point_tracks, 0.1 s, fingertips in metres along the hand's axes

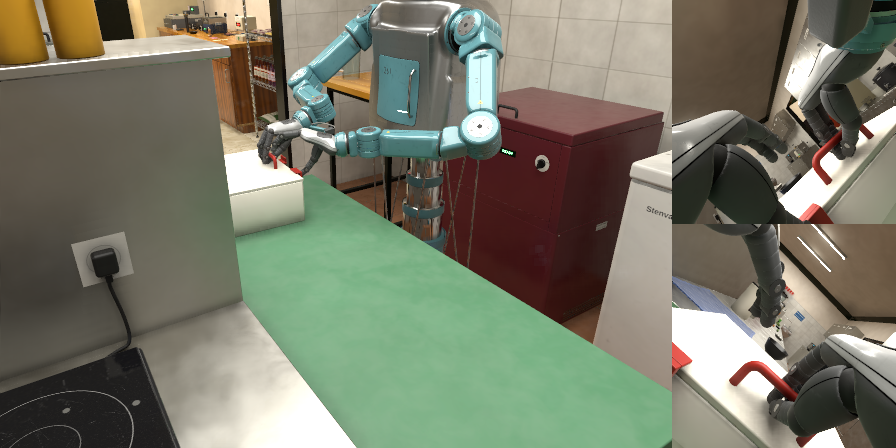R -192 -181 1456, -41 90 14, -75 -25 -61, 0, tips 15 46 121, 21 55 127, 4 50 126. L -126 -173 1385, -74 59 33, 68 67 31, 85, tips 15 5 124, 21 -96 126, 4 -96 126. Base. Camera 601, -3 -90 -44
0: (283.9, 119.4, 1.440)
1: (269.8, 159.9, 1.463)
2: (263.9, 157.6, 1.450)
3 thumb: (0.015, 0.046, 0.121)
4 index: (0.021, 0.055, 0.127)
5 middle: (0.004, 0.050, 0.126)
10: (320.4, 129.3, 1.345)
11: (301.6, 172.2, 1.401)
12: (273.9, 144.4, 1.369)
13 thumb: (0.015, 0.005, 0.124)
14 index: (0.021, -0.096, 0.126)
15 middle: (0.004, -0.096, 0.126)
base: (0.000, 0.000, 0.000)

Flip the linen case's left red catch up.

0: (284.9, 122.6, 1.445)
1: (271.4, 163.2, 1.469)
2: (265.6, 161.0, 1.457)
3 thumb: (0.016, 0.045, 0.122)
4 index: (0.021, 0.046, 0.124)
5 middle: (0.005, 0.046, 0.124)
10: (318.8, 128.9, 1.343)
11: (297.4, 169.7, 1.395)
12: (274.0, 145.5, 1.368)
13 thumb: (0.010, -0.012, 0.125)
